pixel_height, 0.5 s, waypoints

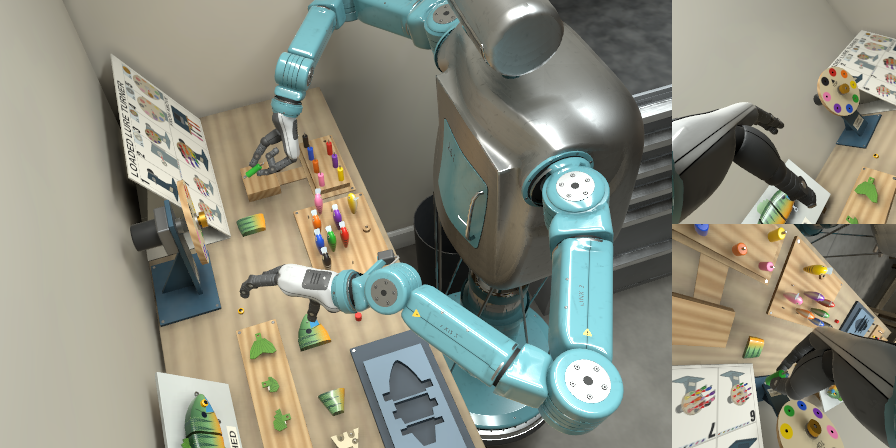R -247 1026 988, -82 52 -25, 57 63 -53, 1, tips 15 36 124, 16 59 125, 7 44 63. L -161 918 575, -50 86 10, 83 51 -20, 96, tips 15 12 123, 21 -106 124, 4 -106 125. Base. Camera 1182, -6 78 62, 100 8 0

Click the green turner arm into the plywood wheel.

R239209150481500547499t501513495i502488495m500500501 L280301264 B500500500
